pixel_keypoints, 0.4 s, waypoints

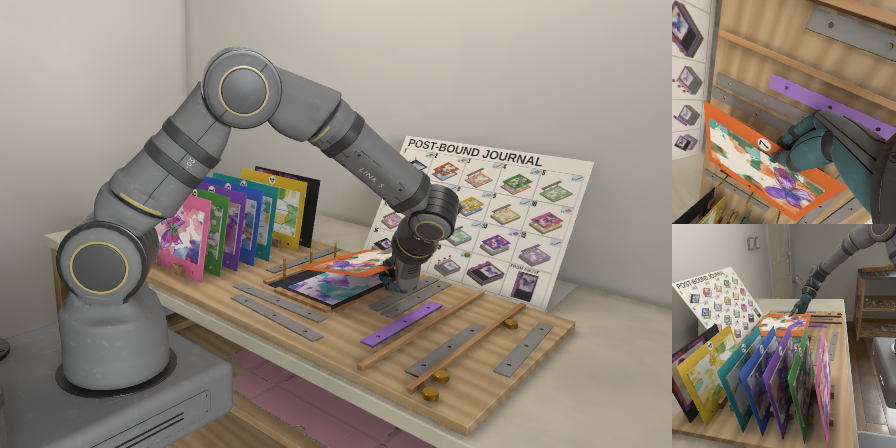R 90 75 977, -39 -6 92, 14 98 12, 0, tips 13 35 104, 18 43 105, 3 43 105. Base. Camera 1254, 5 -96 -28

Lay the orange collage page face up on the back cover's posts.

R571575516536548513537565514t505532481i498480489m502489493 B500500500
